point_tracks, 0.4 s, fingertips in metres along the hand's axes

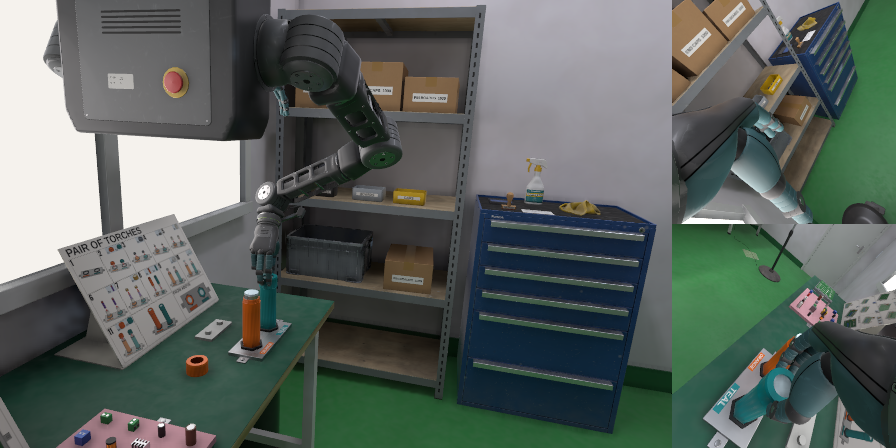R -179 141 1170, -4 97 22, -11 22 -97, 40, tips 15 17 125, 24 71 125, 6 72 125, -10 40 60. L -216 -378 1482, -5 97 23, -77 11 -63, 96, tips 15 12 123, 21 -106 124, 4 -106 125, -13 -107 122. Base. Camera 563, 4 -97 -22
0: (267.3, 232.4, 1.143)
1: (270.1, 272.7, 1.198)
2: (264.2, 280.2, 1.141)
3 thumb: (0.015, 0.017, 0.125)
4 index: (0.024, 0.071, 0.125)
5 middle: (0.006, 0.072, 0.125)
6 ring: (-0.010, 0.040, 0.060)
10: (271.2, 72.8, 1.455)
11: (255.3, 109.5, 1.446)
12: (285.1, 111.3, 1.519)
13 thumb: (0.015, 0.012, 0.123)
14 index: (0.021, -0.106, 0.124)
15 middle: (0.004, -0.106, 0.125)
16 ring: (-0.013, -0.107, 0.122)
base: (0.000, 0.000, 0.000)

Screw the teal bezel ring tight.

0: (267.4, 232.3, 1.144)
1: (274.6, 275.0, 1.182)
2: (259.0, 277.5, 1.158)
3 thumb: (0.019, 0.054, 0.113)
4 index: (0.022, 0.053, 0.120)
5 middle: (0.005, 0.053, 0.118)
6 ring: (-0.010, 0.042, 0.057)
10: (271.3, 72.9, 1.455)
11: (255.3, 109.5, 1.446)
12: (285.1, 111.4, 1.519)
